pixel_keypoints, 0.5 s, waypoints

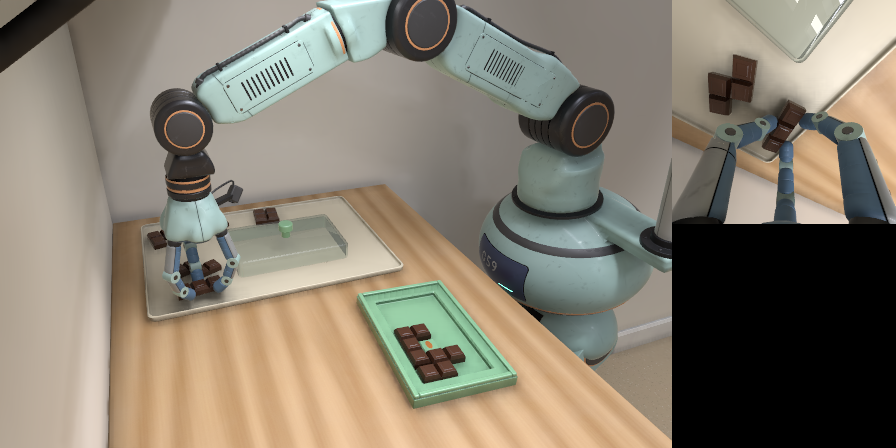R -207 89 771, -2 88 47, 48 42 -77, 31, tips 0 -17 148, 22 15 147, -21 16 147. Base. Camera 484, 2 -88 -48

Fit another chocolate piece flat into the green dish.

R413439492397543468391557473t500514493i497490498m503490498 B500500500
